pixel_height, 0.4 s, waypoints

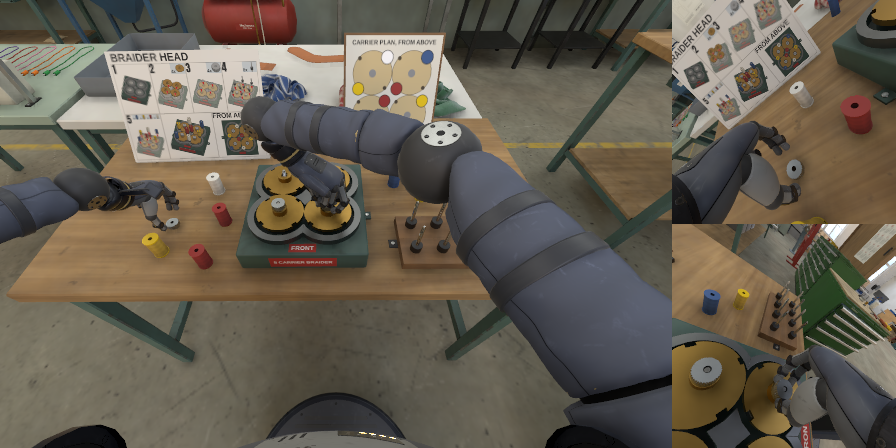R -19 457 423, 1 100 0, 96 -1 -29, 18, tips 9 30 123, 26 60 125, 1 66 125, -10 43 56, -22 42 51. L -419 528 443, 1 100 0, 4 0 -100, 50, tips 15 -14 124, 24 -79 126, 6 -79 125, -10 -40 66, -21 -39 59. Base. Head 0 52. Camera 569, 0 78 62, 100 0 0

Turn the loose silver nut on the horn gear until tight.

R327202109500502501486t519539480i495481492m504477489r500500501l500500500 L167217033500500500499t500500500i500499500m500499500r500500500l500500500 B500500500
